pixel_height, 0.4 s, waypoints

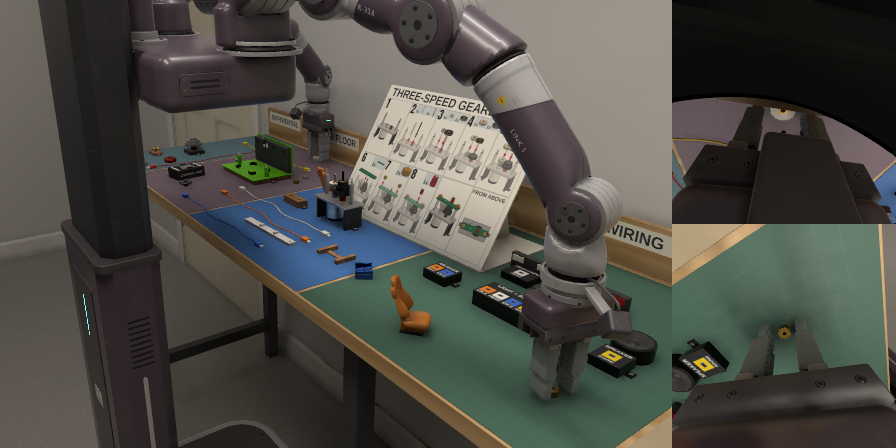R 271 445 626, 0 100 1, -94 0 -35, 29. L -46 447 1720, 1 100 1, 58 0 -81, 46. Base. Camera 464, 0 36 93, 100 -1 0

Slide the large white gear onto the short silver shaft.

R553384015499499501471 L317155013499501501479 B500500500
